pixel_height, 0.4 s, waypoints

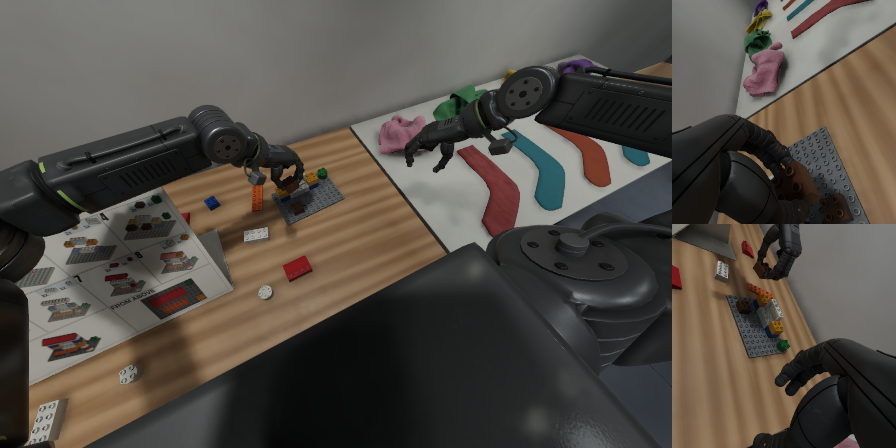R 198 369 371, 0 100 0, -91 0 41, 44, tips 13 11 104, 20 68 105, 5 68 105, -8 34 55, -18 33 50. L -111 414 358, 0 100 -1, -72 -1 -69, 26, tips 13 -19 104, 20 -58 105, 5 -58 105, -9 -35 47, -18 -35 43. Base. Camera 561, 0 86 50, 100 0 0

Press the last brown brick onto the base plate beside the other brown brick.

R423163192500500500499t500500500i500499500m500501500r500500500l499500499 L314190059501524499486t502475492i498514496m499511496r500500500l500500500 B500500500
